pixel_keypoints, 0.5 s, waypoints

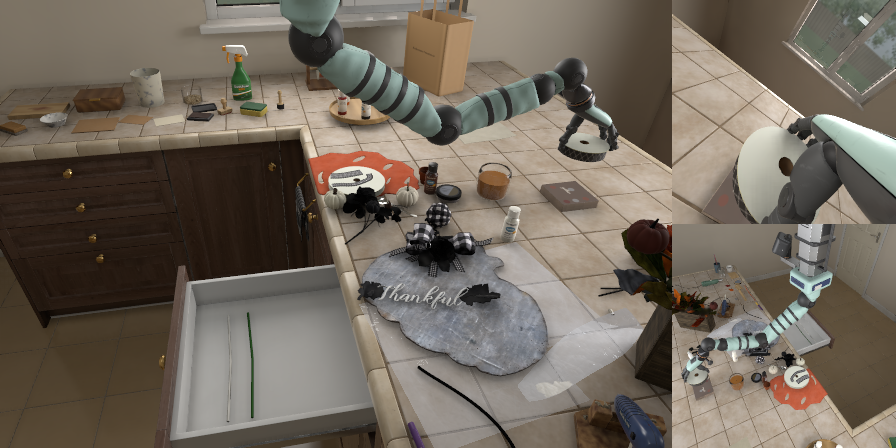R 673 -214 1284, 0 81 59, 98 -10 14, 96, tips 16 -15 121, 27 116 118, 5 115 121, -17 110 119, -40 102 103. Base. Camera 1672, 0 -81 -59

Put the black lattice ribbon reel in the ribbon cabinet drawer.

R758319500t500506502i500495502m500495501r500500500l499503497 B516444500
